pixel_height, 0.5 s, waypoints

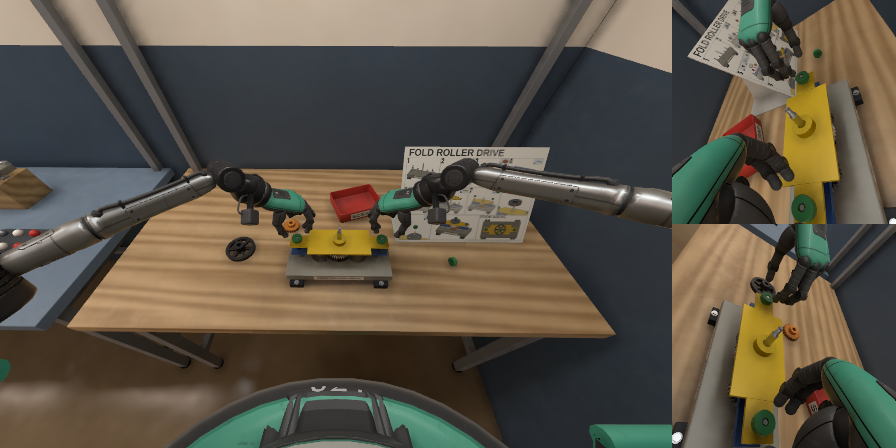R 133 446 373, 2 100 -1, -90 2 43, 38, tips 15 20 125, 23 73 125, 6 73 126, -10 40 66, -22 39 59. L -105 448 376, 0 100 0, -91 0 -41, 40, tips 15 -19 124, 24 -74 125, 6 -74 125, -10 -40 66, -22 -39 60. Base. Head 0 47. Camera 605, 0 75 66, 100 0 0

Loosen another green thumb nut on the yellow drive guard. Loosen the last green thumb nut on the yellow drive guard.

R383230157500500501499t500500500i500500500m500500500r500500500l501500499 L295229157500500500501t500500500i500500500m500501500r500500499l500500500 B500500500 E500499
